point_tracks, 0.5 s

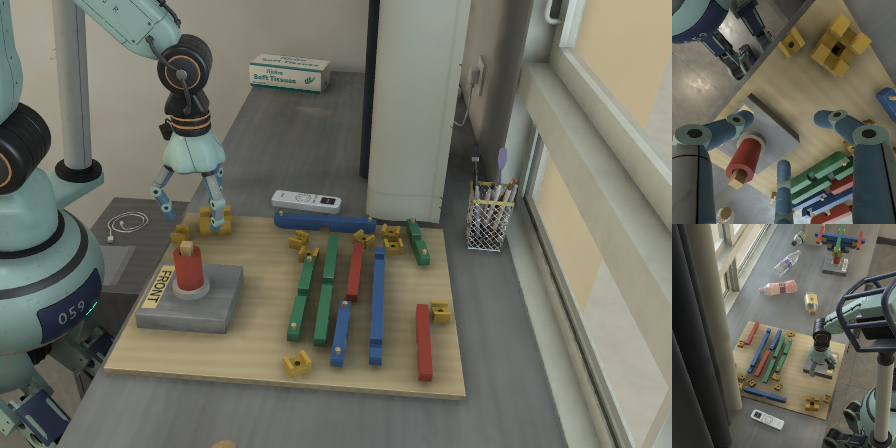R -230 -21 1016, -4 85 53, 98 -7 18, 77, tips 0 -47 146, 40 23 146, -40 23 146. Base. Camera 1466, 3 -84 -54
0: (192.5, 145.6, 0.953)
1: (169.0, 212.7, 1.008)
2: (227.8, 209.0, 1.025)
3: (0.000, -0.047, 0.146)
4: (0.040, 0.023, 0.146)
5: (-0.040, 0.023, 0.146)
base: (0.000, 0.000, 0.000)

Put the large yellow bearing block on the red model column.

0: (205.6, 140.5, 1.054)
1: (184.1, 200.9, 1.112)
2: (237.6, 198.3, 1.126)
